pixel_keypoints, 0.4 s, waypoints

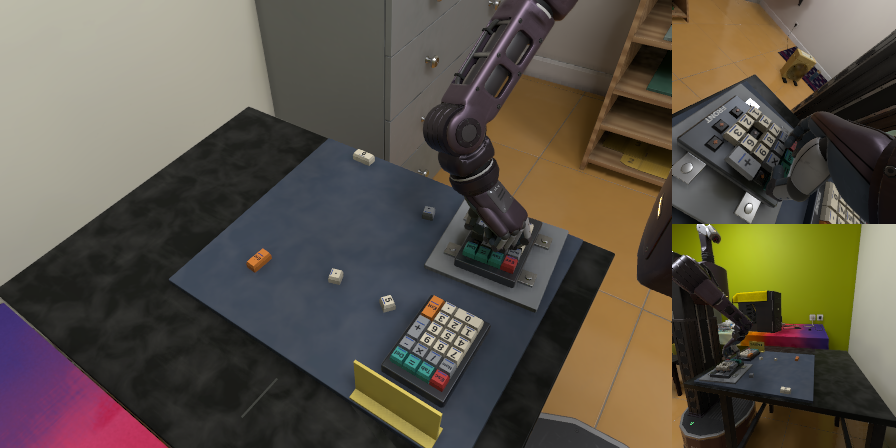R 233 25 778, -4 64 77, 84 43 -32, 16, tips 14 19 91, 14 60 92, 5 36 62, -8 35 55, -18 33 49. Base. Camera 665, -6 -69 -72

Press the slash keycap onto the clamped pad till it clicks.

R675440502637513503662531502t500500500i500500500m500500500r500499501l500500499 B500500500
